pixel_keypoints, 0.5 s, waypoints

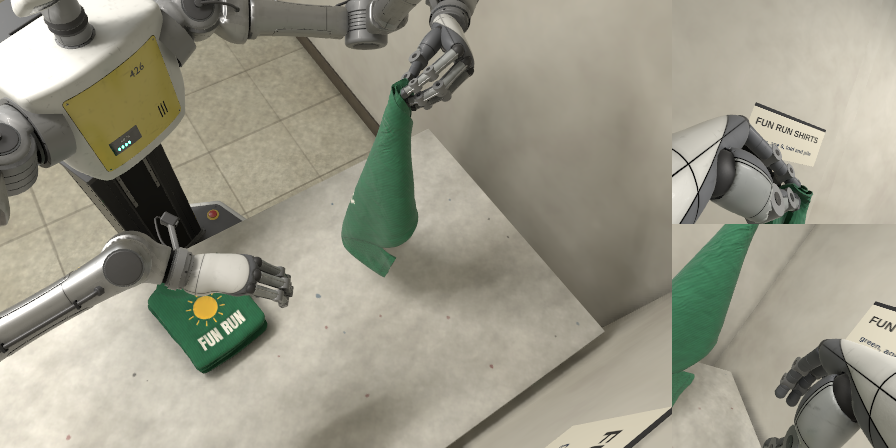R -115 112 831, 47 45 76, 88 -14 -46, 43, tips 14 21 134, 25 80 136, 7 80 135, -11 81 131. L 110 -200 726, -68 73 1, -51 -49 71, 0, tips 17 -42 135, 25 -57 136, 6 -54 137, -12 -52 132. Base. Camera 1165, 3 -46 -89

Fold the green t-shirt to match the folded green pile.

R389555500420597498447593501t500501500m500499500 L626227478556297502561305500t506456476i494525488m499515491r500500500 B500500500
